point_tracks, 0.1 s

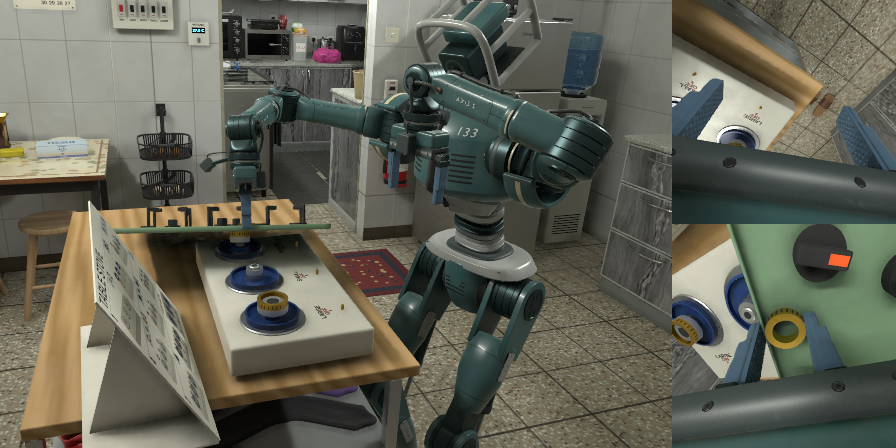R -197 -2 1307, 4 100 1, -15 -1 99, 38. L 153 -67 1153, -4 94 35, 62 30 -73, 110. Base. Camera 632, 4 -94 -35
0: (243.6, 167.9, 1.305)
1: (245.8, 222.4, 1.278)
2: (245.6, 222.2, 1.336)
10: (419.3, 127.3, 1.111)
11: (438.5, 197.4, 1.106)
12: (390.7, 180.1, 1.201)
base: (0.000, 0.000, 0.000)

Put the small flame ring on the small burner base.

0: (243.3, 171.7, 1.315)
1: (245.2, 225.9, 1.295)
2: (245.0, 225.4, 1.341)
10: (418.8, 127.7, 1.110)
11: (438.1, 197.8, 1.105)
12: (390.3, 180.5, 1.200)
base: (0.000, 0.000, 0.001)
